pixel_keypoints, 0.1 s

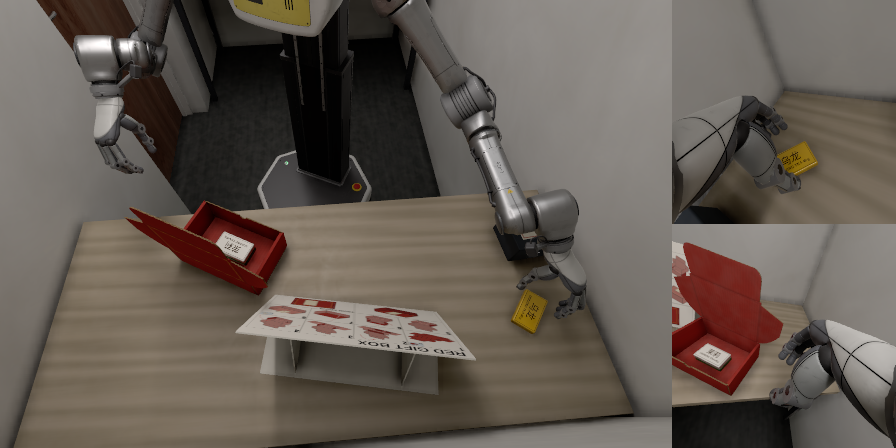R -473 -163 859, 33 55 77, -35 83 -44, 49, tips 13 18 134, 25 84 136, 6 83 135, -11 84 131. L 477 174 811, -17 65 74, -79 -54 30, 77, tips 11 -4 134, 25 -97 136, 6 -98 135, -11 -98 132. Base. Camera 899, -1 -48 -88

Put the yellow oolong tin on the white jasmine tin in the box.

R268344500317383502299418498t499500500i500500500m500500500r500500500 L736577523682600520726637520t500500500i500500500m500500500r500500500 B500500500
